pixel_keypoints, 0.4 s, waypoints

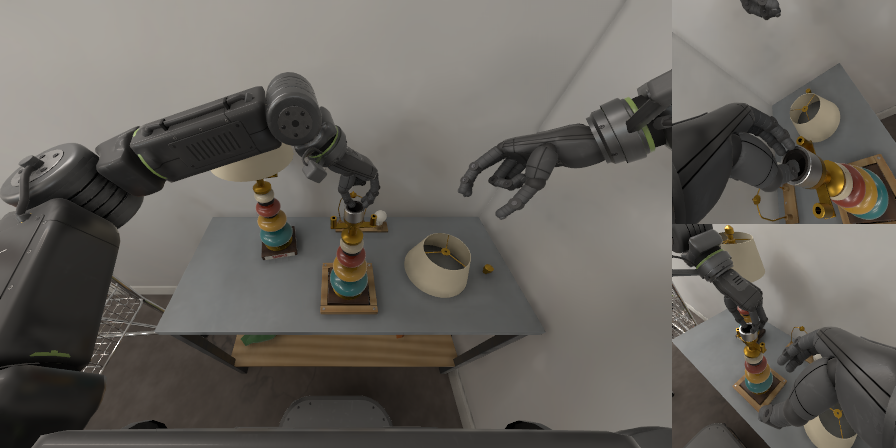R 205 -36 310, -48 78 40, -32 -58 75, 48, tips 12 8 105, 20 69 105, 5 70 106, -8 33 55, -18 33 50. L 40 -42 432, -1 67 74, -96 21 -20, 13, tips 13 -31 102, 20 -55 105, 5 -58 106, -8 -34 52, -17 -33 47. Base. Head 0 48. Camera 656, 0 -67 -74

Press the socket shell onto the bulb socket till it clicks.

R722334495666479502629444491t500500500m500500500r500500499l500500499 L524379495508469494528463499t499509502i500498501m500503499r500500503l500500502 B500500500
